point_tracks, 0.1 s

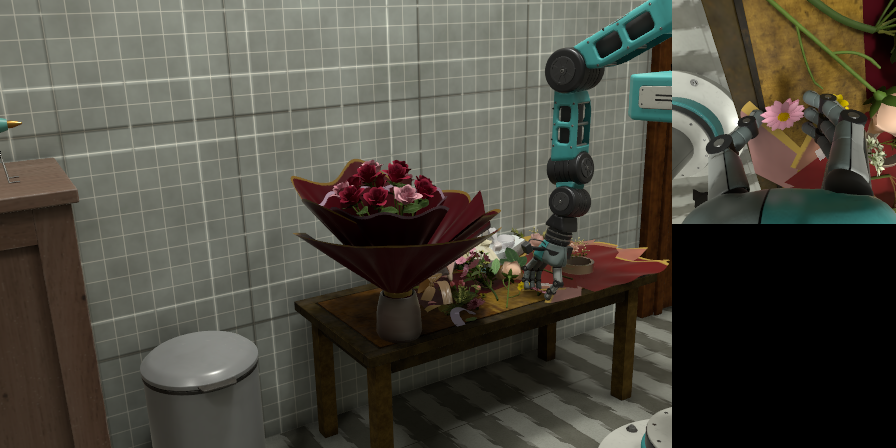R 501 160 1579, -21 94 28, -39 -34 85, 41, tips 0 -28 122, 19 26 123, 0 28 123, -19 26 123. Camera 604, -6 -97 -25
0: (554.9, 242.8, 1.545)
1: (548.0, 293.8, 1.553)
2: (531.6, 283.0, 1.605)
3: (0.000, -0.028, 0.122)
4: (0.019, 0.026, 0.123)
5: (0.000, 0.028, 0.123)
6: (-0.019, 0.026, 0.123)

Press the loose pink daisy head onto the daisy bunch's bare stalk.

0: (554.9, 243.1, 1.546)
1: (548.2, 294.2, 1.553)
2: (531.4, 283.2, 1.606)
3: (0.000, -0.029, 0.122)
4: (0.019, 0.027, 0.123)
5: (0.000, 0.029, 0.123)
